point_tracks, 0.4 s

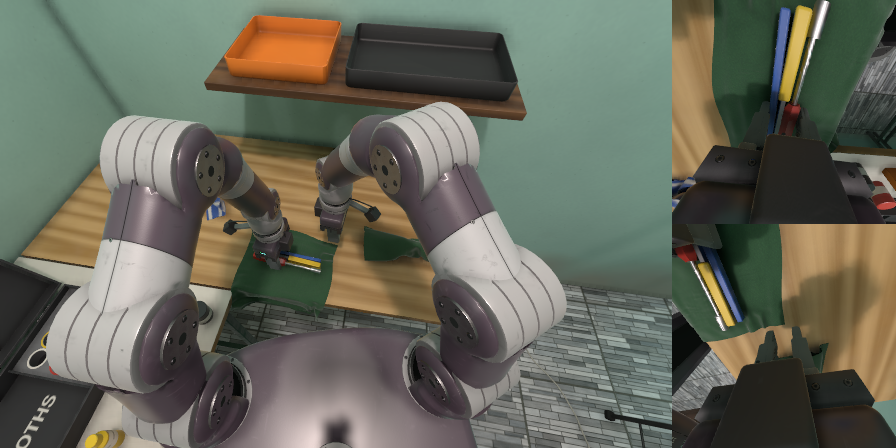R -2 22 749, 0 55 83, 24 -81 54, 24. L -147 85 754, 0 56 83, -25 80 -54, 39. Base. Head -6 56. Camera 1460, 0 -56 -83
0: (334.5, 203.1, 0.649)
1: (332.3, 238.8, 0.737)
2: (336.4, 224.8, 0.760)
10: (269.1, 231.2, 0.654)
11: (273.7, 266.3, 0.738)
12: (281.7, 246.5, 0.770)
base: (0.000, 0.000, 0.000)
head: (-0.099, 0.980)

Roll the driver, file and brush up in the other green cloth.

0: (334.5, 203.0, 0.649)
1: (332.3, 238.8, 0.737)
2: (336.4, 224.7, 0.760)
10: (269.9, 234.9, 0.661)
11: (273.7, 271.3, 0.742)
12: (282.8, 248.1, 0.779)
head: (-0.097, 0.979)
